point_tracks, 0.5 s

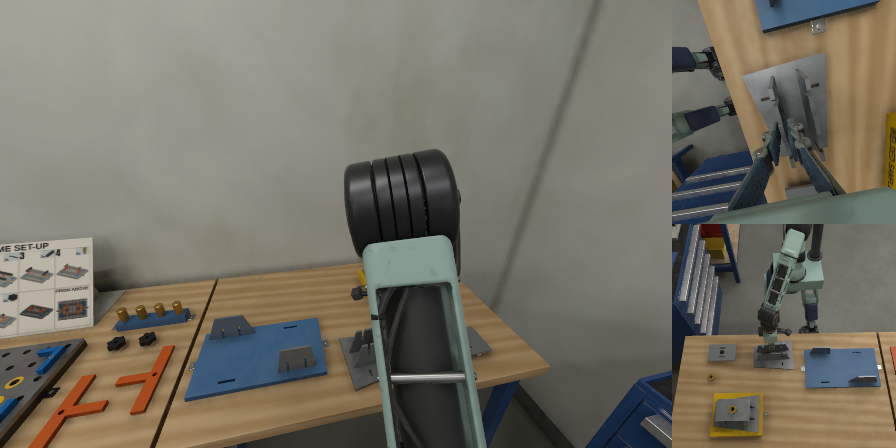R 134 324 678, 1 91 41, -25 -39 89, 14. Base. Camera 1511, 0 -91 -41
0: (387.2, 307.2, 0.629)
1: (386.4, 346.0, 0.663)
2: (381.3, 336.0, 0.693)
base: (0.000, 0.000, 0.000)

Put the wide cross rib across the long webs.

0: (384.2, 297.1, 0.618)
1: (385.3, 340.5, 0.642)
2: (376.8, 324.3, 0.692)
